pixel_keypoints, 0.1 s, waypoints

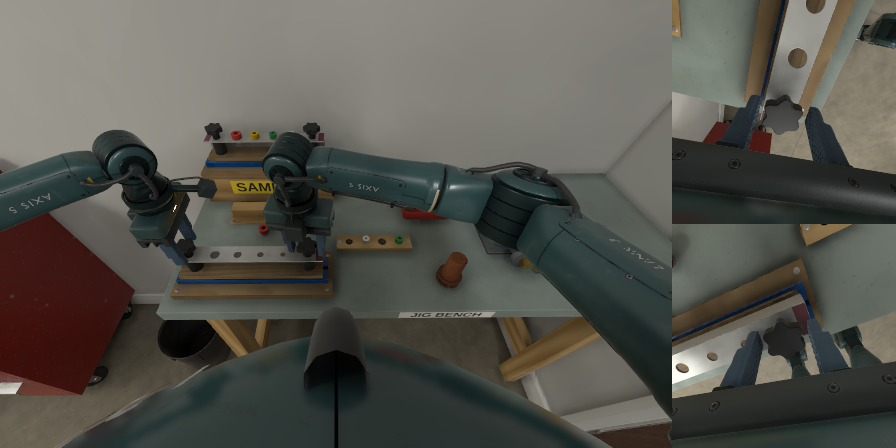R -58 45 552, 3 64 77, 99 10 -13, 49. L -295 45 547, -1 66 75, 6 75 -66, 49. Base. Head 0 49. Camera 556, 0 -66 -75

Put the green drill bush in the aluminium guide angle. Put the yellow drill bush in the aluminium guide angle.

R462459473453522479488528478 L317456477342548480352504481 B500500500 E501500
